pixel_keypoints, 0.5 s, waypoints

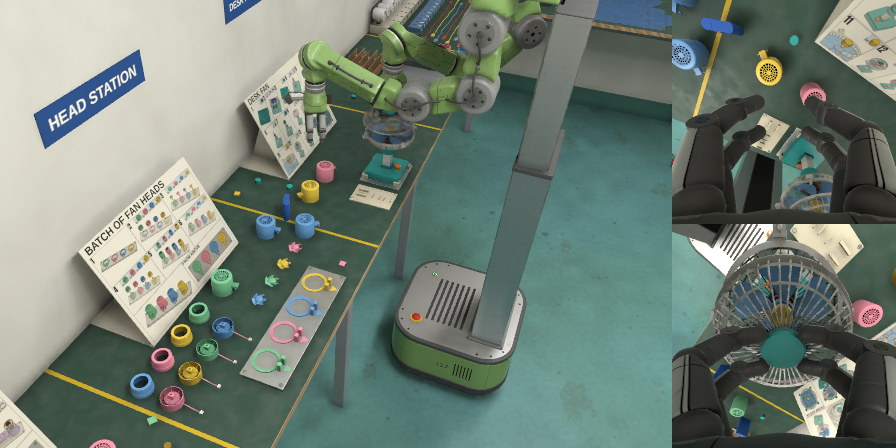R 170 -352 1951, -3 76 64, -93 22 -30, 27, tips 19 -22 130, 18 21 130, -18 21 130, -18 -23 130. L -65 -275 1855, -3 77 64, -12 -64 76, 39, tips 18 28 146, 18 -27 147, -18 -28 146, -18 28 147. Base. Camera 1197, 3 -77 -64

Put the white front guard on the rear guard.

R557295500558344499549347501t500506497i500489495m500490495r500512495 L478312500477356502479373498t500500501i500501500m500500500r500500499 B500500500
